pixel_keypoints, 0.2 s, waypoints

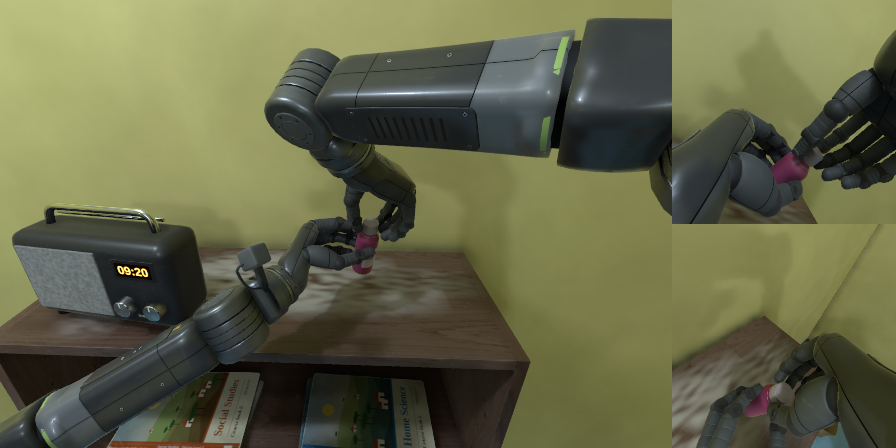R 52 -2 489, -10 72 68, 95 -14 28, 22, tips 15 27 125, 21 65 125, 4 63 125, -12 59 122, -28 61 109. L 41 27 511, 96 -4 28, 22 71 -67, 27, tips 15 -25 124, 20 -66 126, 4 -66 125, -12 -64 122, -28 -62 109. Camera 365, 0 -91 -42

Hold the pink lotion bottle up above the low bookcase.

R548393500516502496548495503t500495500i500505500m500506500r500512500l500512500 L447531502527535512521513493t501466487i500521493m500508497r500506499l500500500
